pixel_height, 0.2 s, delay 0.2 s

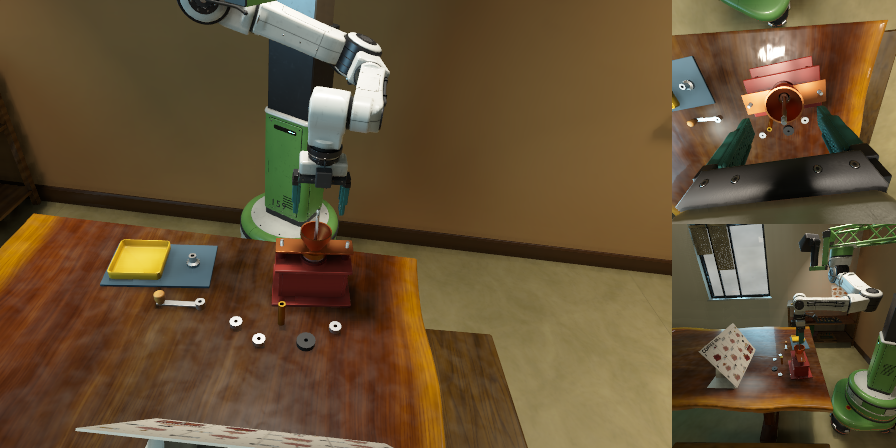R 22 553 769, 0 100 1, 100 0 7, 88. Base. Camera 800, 7 61 79, 99 -11 0

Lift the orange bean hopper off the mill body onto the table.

R316227188499500500476 B500500500
